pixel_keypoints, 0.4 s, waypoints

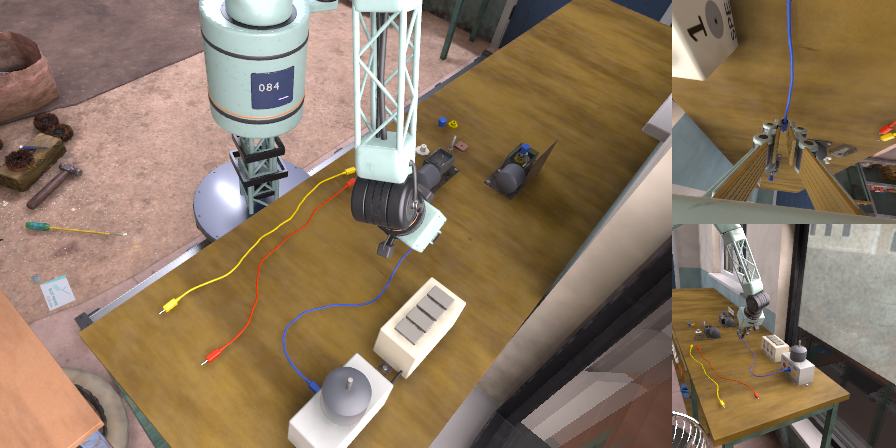R 198 15 1077, 36 16 92, -72 -58 38, 11. Base. Camera 885, 11 -63 -77

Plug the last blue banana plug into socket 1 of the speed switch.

R551481482578520466574509466 B500500500
